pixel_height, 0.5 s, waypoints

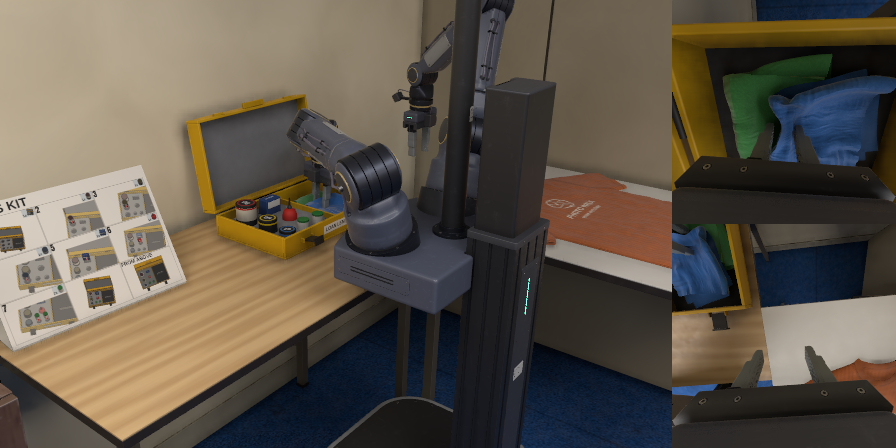R 246 587 1996, 0 100 0, 63 0 78, 58. L -43 746 1975, -4 100 4, 72 5 -70, 29. Base. Camera 778, 0 38 92, 100 0 0

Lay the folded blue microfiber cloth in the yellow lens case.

R417149191 L317200032503500504515 B500500500
